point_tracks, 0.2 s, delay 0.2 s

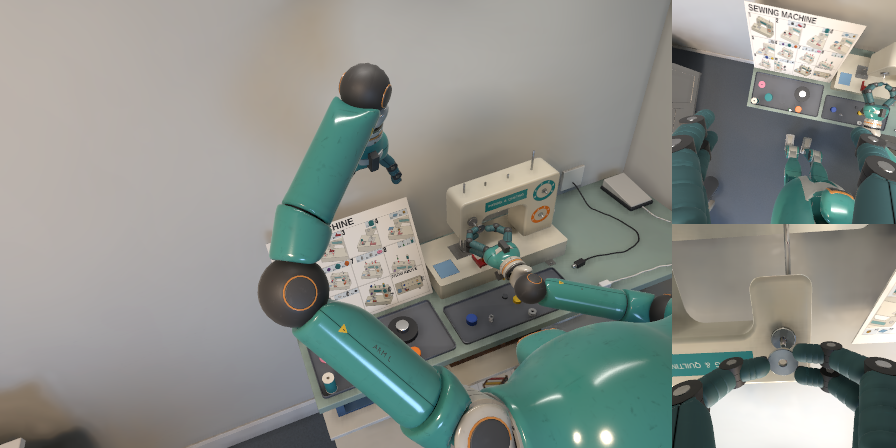R 393 13 1307, -29 -60 75, -94 31 -11, 20, tips 0 -21 129, 12 15 130, -12 16 131. L 46 -58 870, 2 57 82, 89 -39 25, 126, tips 0 75 145, 12 -74 147, -12 -74 147. Base. Camera 1136, -17 -74 -65
0: (502.7, 256.4, 1.217)
1: (485.1, 225.5, 1.309)
2: (471.9, 230.1, 1.305)
3: (0.000, -0.021, 0.129)
4: (0.012, 0.015, 0.130)
5: (-0.012, 0.016, 0.131)
10: (361.9, 145.0, 0.771)
11: (394.5, 176.7, 0.888)
12: (324.2, 206.4, 0.852)
13: (0.000, 0.075, 0.145)
14: (0.012, -0.074, 0.147)
15: (-0.012, -0.074, 0.147)
base: (0.000, 0.000, 0.000)

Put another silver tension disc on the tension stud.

0: (499.9, 255.2, 1.228)
1: (480.6, 225.2, 1.319)
2: (472.4, 228.0, 1.316)
3: (0.000, -0.018, 0.128)
4: (0.012, 0.014, 0.130)
5: (-0.012, 0.013, 0.129)
10: (362.0, 145.0, 0.771)
11: (394.5, 176.6, 0.888)
12: (324.3, 206.4, 0.852)
